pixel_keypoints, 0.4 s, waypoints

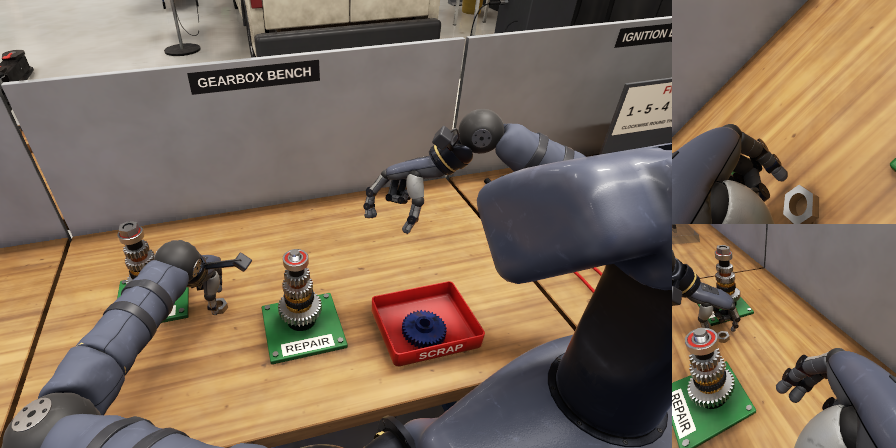R 98 -10 857, -27 93 25, -78 -36 51, 63, tips 15 8 124, 24 86 125, 6 86 125, -10 40 66, -21 39 60. L -248 153 960, 2 79 61, 8 61 -79, 30, tips 15 -16 124, 15 -77 125, 6 -44 75, -10 -40 66, -21 -39 60. Camera 1572, -2 -80 -61

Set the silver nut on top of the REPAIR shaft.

R571398500572504498532478502t500500500i500500500m500500500r500500500l501501500 L371552512381630509383601514t500500500i500500500m500500500r500500501l501500500
